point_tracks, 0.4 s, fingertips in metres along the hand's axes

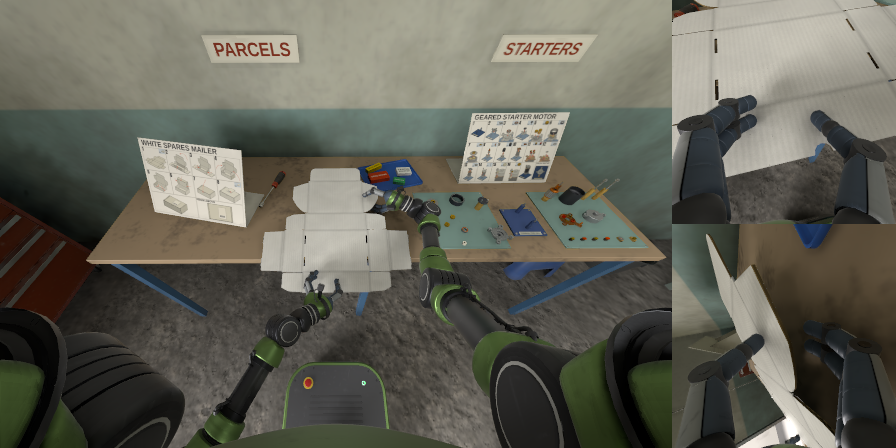R 137 -97 934, -76 -7 65, 46 65 60, 43, tips 0 -31 145, 12 29 147, -12 30 146. L -36 193 782, 16 -46 87, 96 28 -3, 60, tips 0 39 146, 12 -38 147, -12 -38 146. Base. Head 0 53. Camera 1590, 0 -61 -80
0: (394.5, 199.6, 0.856)
1: (364.9, 194.1, 0.915)
2: (370.5, 205.0, 0.953)
3 thumb: (0.000, -0.031, 0.145)
4 index: (0.012, 0.029, 0.147)
5 middle: (-0.012, 0.030, 0.146)
10: (316.8, 305.2, 0.678)
11: (335.6, 281.5, 0.781)
12: (313.7, 275.1, 0.783)
13 thumb: (0.000, 0.039, 0.146)
14 index: (0.012, -0.038, 0.147)
15 middle: (-0.012, -0.038, 0.146)
base: (0.000, 0.000, 0.000)
head: (0.000, 0.919)

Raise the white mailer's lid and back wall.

0: (388.0, 199.3, 0.863)
1: (359.1, 193.0, 0.921)
2: (364.7, 204.1, 0.960)
4 index: (0.012, 0.030, 0.147)
5 middle: (-0.012, 0.031, 0.147)
10: (322.7, 296.4, 0.656)
11: (341.2, 273.2, 0.760)
12: (318.7, 266.6, 0.762)
